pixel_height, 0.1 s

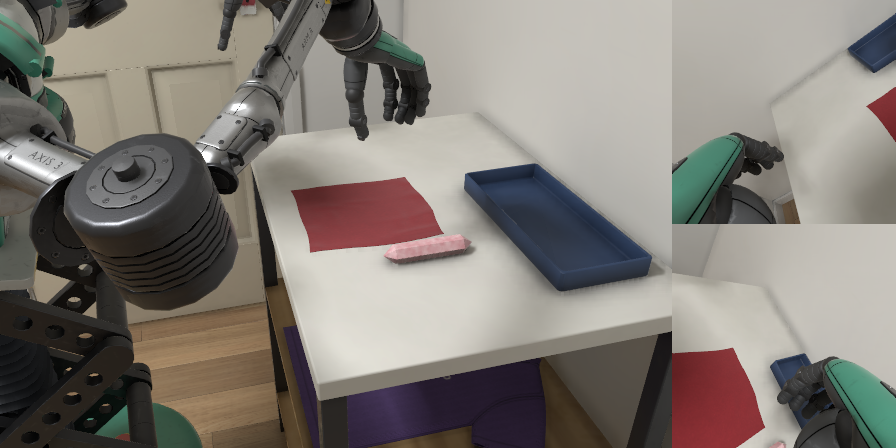R 42 300 772, 1 100 5, 64 -5 77, 48, tips 15 18 124, 21 80 125, 4 82 125, -12 80 122, -27 82 110. L -143 272 1095, 0 100 0, -94 0 -33, 96, tips 15 12 123, 21 -106 124, 4 -106 125, -12 -107 122, -28 -104 102. Base. Camera 490, -2 50 86, 100 3 0

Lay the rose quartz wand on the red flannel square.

R387131177502482499489t500508499i500493499m500495500r500498500l500497500 L256039218 B500500500
